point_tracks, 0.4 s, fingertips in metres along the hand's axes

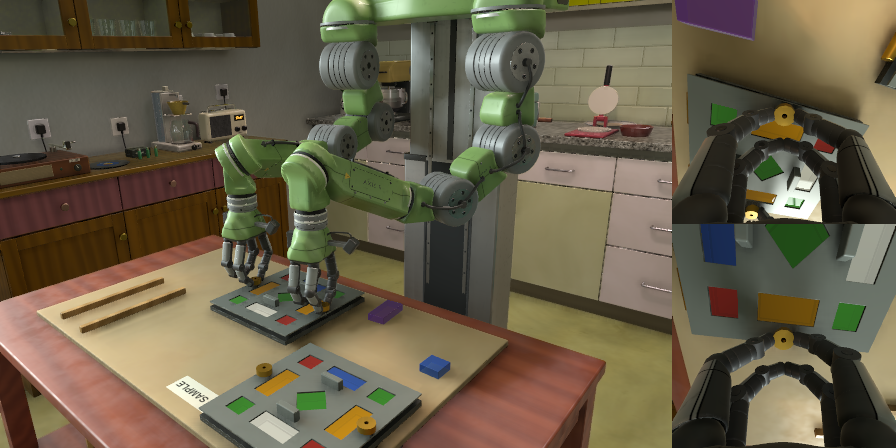R -185 110 1105, 3 95 31, -55 27 -79, 16, tips 18 -16 145, 18 16 146, -18 5 141, -18 -5 141. L -41 146 978, 3 95 30, -44 28 -85, 16, tips 18 16 145, 18 -16 146, -18 -5 141, -18 5 141. Base. Camera 480, -3 -95 -30
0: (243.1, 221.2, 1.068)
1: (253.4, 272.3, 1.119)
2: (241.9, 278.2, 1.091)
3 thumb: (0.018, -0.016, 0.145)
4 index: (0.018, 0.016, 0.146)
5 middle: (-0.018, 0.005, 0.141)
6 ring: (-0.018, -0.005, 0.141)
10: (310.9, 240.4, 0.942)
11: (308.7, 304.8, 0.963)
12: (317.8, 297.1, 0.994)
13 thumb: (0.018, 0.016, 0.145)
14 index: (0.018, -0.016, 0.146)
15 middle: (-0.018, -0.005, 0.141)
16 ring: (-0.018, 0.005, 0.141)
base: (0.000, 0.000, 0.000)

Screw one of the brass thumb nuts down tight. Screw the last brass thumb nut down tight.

0: (249.0, 219.3, 1.075)
1: (258.4, 272.5, 1.114)
2: (248.7, 273.8, 1.109)
3 thumb: (0.019, 0.016, 0.127)
4 index: (0.018, -0.028, 0.116)
5 middle: (-0.018, -0.025, 0.119)
6 ring: (-0.018, 0.026, 0.120)
10: (315.8, 238.0, 0.950)
11: (313.4, 299.3, 0.981)
12: (323.2, 296.8, 0.990)
13 thumb: (0.019, -0.016, 0.127)
14 index: (0.018, 0.027, 0.116)
15 middle: (-0.018, 0.026, 0.120)
16 ring: (-0.018, -0.026, 0.120)
